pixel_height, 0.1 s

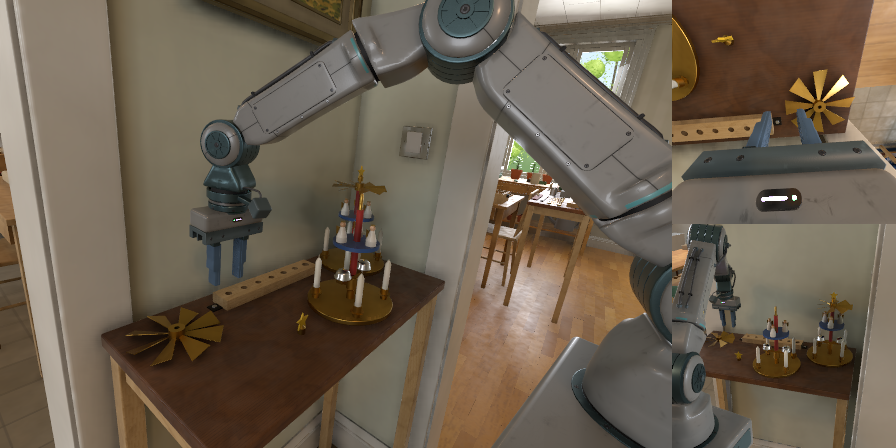R -168 260 538, -4 100 3, -61 0 -79, 36. Base. Camera 369, 3 27 96, 100 -9 0

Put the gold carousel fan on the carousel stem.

R196298069498500498500
